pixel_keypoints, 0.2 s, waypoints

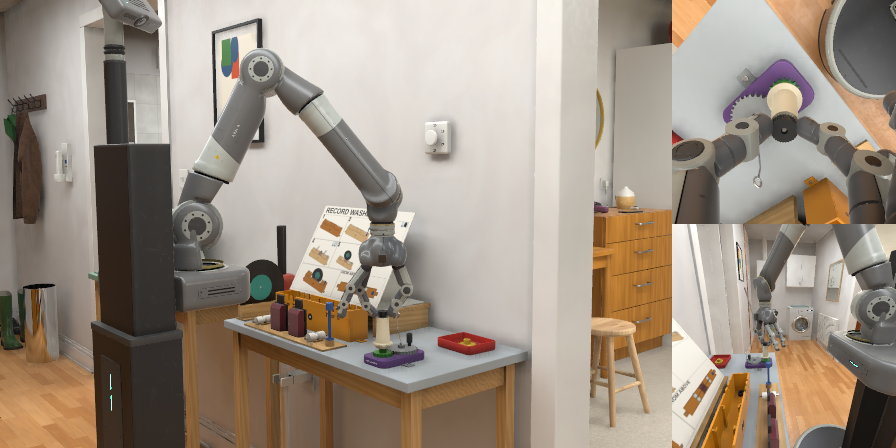R 112 201 1755, 1 100 9, -99 0 11, 20, tips 0 -22 176, 30 96 176, 0 21 178, -30 104 173. Camera 501, -1 -100 -9

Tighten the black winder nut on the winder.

R545549501555622501535623501t500497500i500500500m500503500r500496503
